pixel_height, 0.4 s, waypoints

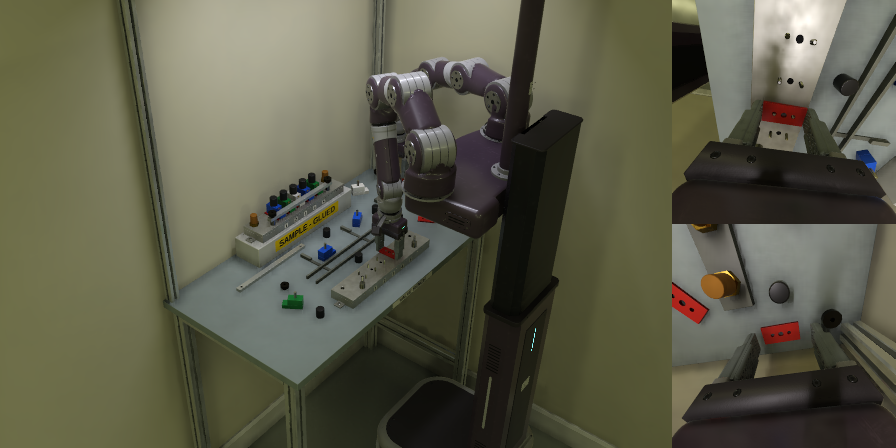R 203 1345 2327, 0 100 -1, -78 0 62, 72. L 154 1332 1832, 3 100 5, -78 -1 63, 57. Base. Camera 1382, 0 56 83, 100 0 0

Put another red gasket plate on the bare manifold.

R394169037 L388251043500500500490 B500500500
